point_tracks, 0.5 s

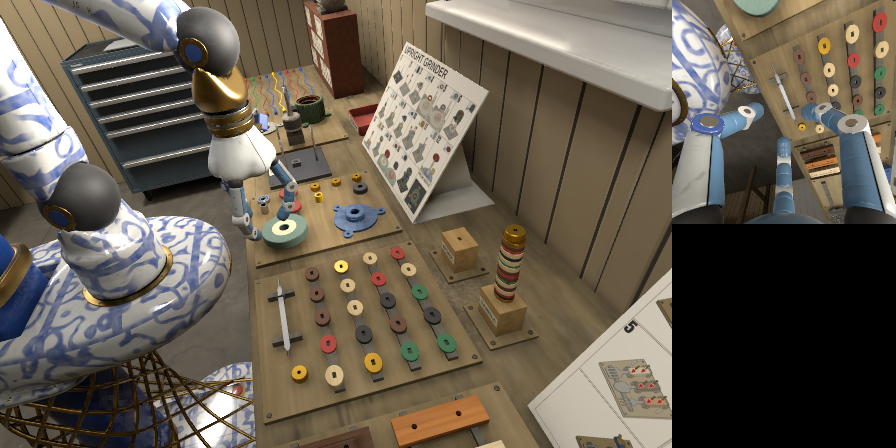R -114 -9 599, 13 78 62, 77 31 -56, 48, tips 0 -35 147, 27 16 147, -27 15 147. Base. Camera 532, -14 -78 -61
0: (238.0, 147.0, 0.525)
1: (245.9, 210.7, 0.618)
2: (275.6, 224.5, 0.580)
3: (0.000, -0.035, 0.147)
4: (0.027, 0.016, 0.147)
5: (-0.027, 0.015, 0.147)
base: (0.000, 0.000, 0.000)

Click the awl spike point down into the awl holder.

0: (239.9, 176.9, 0.536)
1: (263.2, 229.9, 0.635)
2: (260.3, 256.6, 0.584)
3: (0.000, -0.030, 0.147)
4: (0.026, 0.015, 0.147)
5: (-0.026, 0.015, 0.147)
